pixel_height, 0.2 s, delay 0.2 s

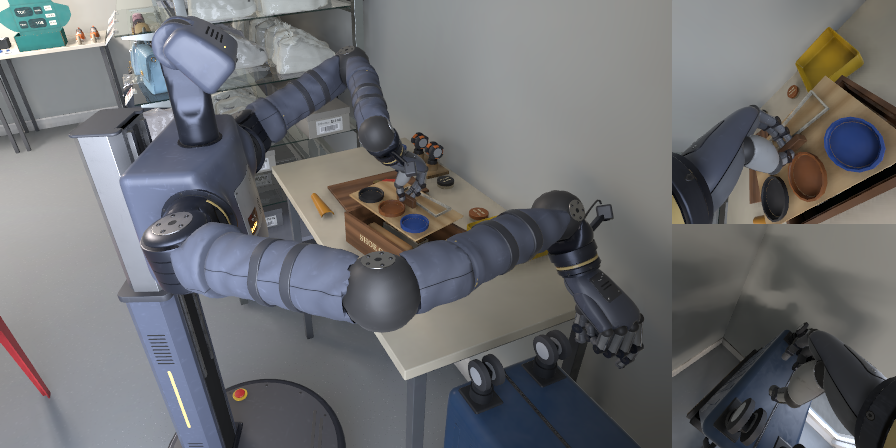R 369 581 524, 0 100 0, 56 0 -83, 30, tips 15 16 124, 15 78 126, 6 44 74, -10 40 66, -22 39 60. L 133 570 1013, -12 97 21, -86 1 -50, 7, tips 15 -36 124, 24 -59 124, 7 -57 125, -10 -43 56, -22 -42 51. Base. Camera 727, -3 53 84, 100 6 0

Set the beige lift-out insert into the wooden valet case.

R600346147500500500501t500500500m500500500r500500500l500500500 L407204138499490499493t499483493i499506498m499510495r500500500l500500500 B500500500
